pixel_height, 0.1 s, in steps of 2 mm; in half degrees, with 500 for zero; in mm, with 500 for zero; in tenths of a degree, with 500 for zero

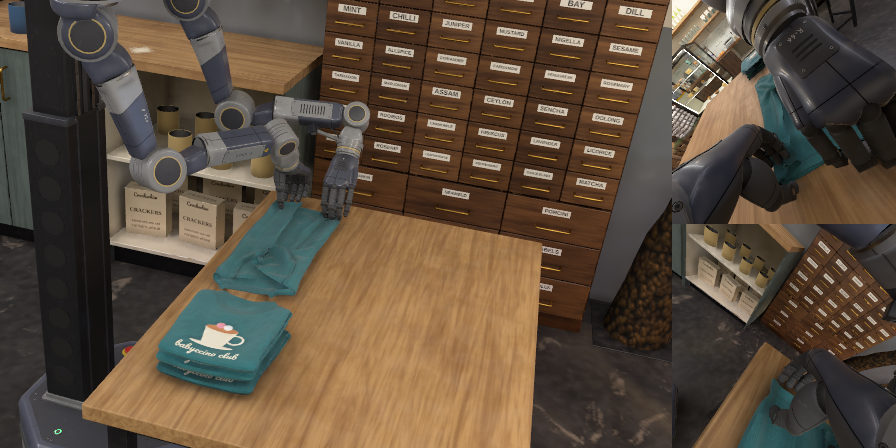R -53 821 1774, 0 100 1, 26 -1 96, 34, tips 15 22 124, 21 71 126, 4 72 125, -13 72 122, -28 74 109. L 63 822 1739, 0 100 -2, 25 2 97, 34, tips 15 -23 124, 21 -71 125, 4 -71 125, -13 -72 122, -28 -74 109. Base. Camera 1642, 4 44 90, 100 -9 0

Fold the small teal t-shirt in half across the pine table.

R283200409500500500501t500500500i500500500m500500500r500500500l500501500 L330209410500500500501t500501500i500499500r500500500l500499500 B500500500
